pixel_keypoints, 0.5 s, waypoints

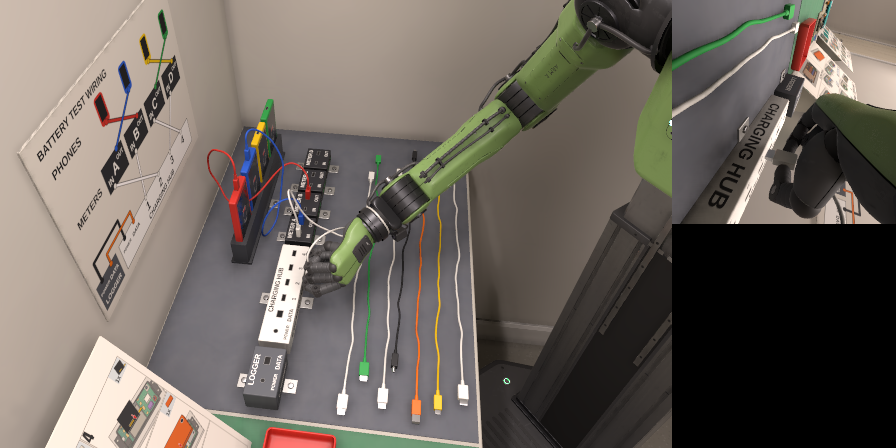R -61 86 970, -91 22 34, -7 74 -67, 4, tips 18 33 107, 18 59 108, 7 45 63, -10 43 56. Base. Camera 824, 0 -69 -73

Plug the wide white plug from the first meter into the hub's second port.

R524547495460563492459575495t501508496i501492496m500499501r500499501 B500500500
